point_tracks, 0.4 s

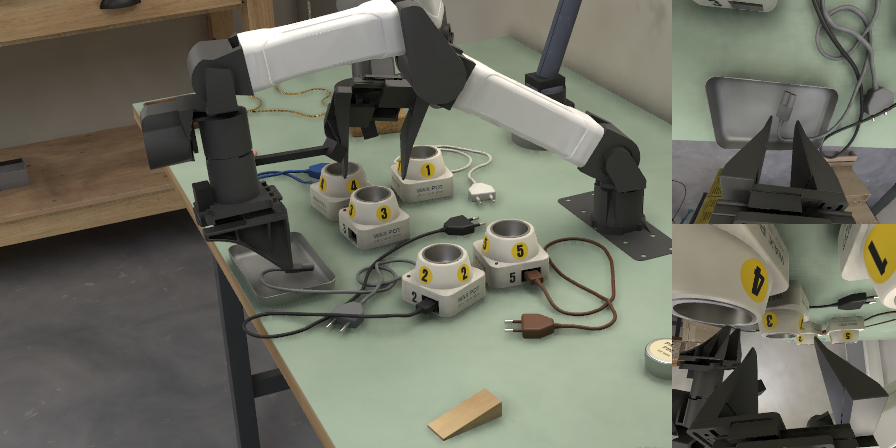R 50 -71 1464, 6 90 -44, 99 2 17, 75. L -64 39 1372, 13 92 37, 27 33 -91, 30. Camera 1470, -7 -89 -44
0: (366.7, 91.2, 1.517)
1: (337.7, 167.9, 1.456)
2: (408.6, 169.6, 1.472)
10: (267.5, 163.1, 1.327)
11: (287.4, 262.3, 1.349)
12: (278.2, 247.8, 1.394)

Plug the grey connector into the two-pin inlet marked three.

0: (366.6, 91.1, 1.517)
1: (337.6, 167.9, 1.456)
2: (408.6, 169.6, 1.472)
10: (264.3, 163.5, 1.333)
11: (286.5, 262.4, 1.352)
12: (277.7, 249.0, 1.398)
